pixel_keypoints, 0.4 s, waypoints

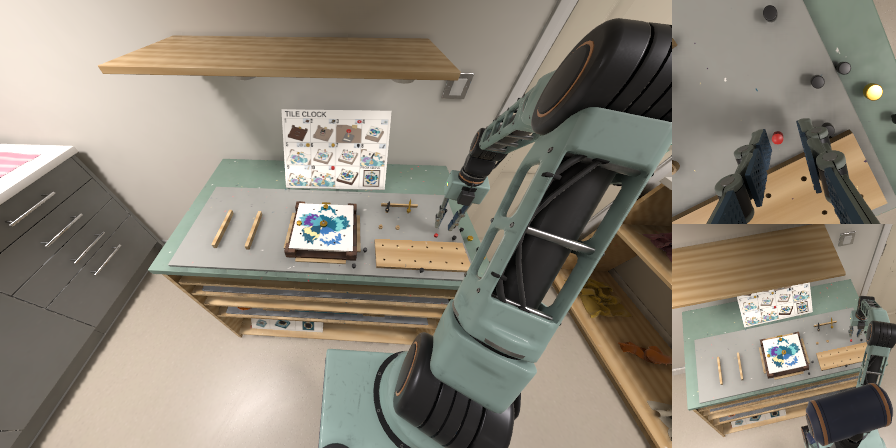R 361 -4 740, 0 65 76, 96 22 -19, 29. Base. Camera 1491, 0 -65 -76

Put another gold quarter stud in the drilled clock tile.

R659467486631504488646509488 B500500500
